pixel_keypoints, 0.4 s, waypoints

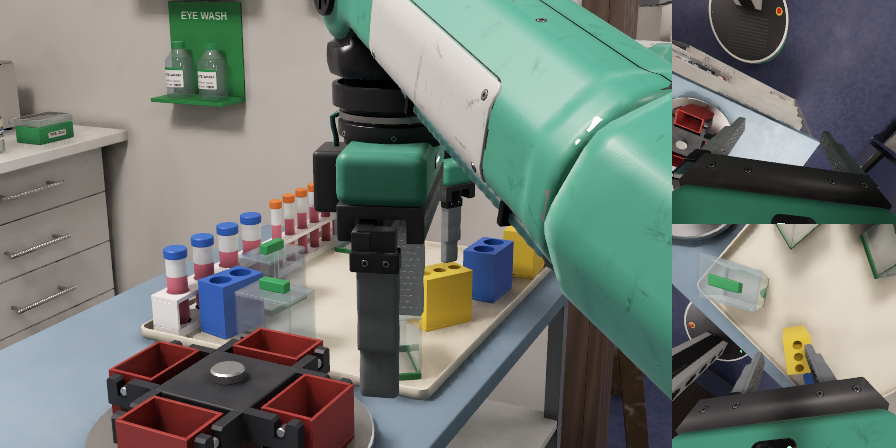R 125 28 1209, 2 96 28, -53 -23 82, 60. L 36 65 561, 2 96 28, -20 28 -94, 110. Base. Camera 1354, -2 -96 -28

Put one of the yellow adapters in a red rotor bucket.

R603401531620542530585520530 L557367500 B500500500
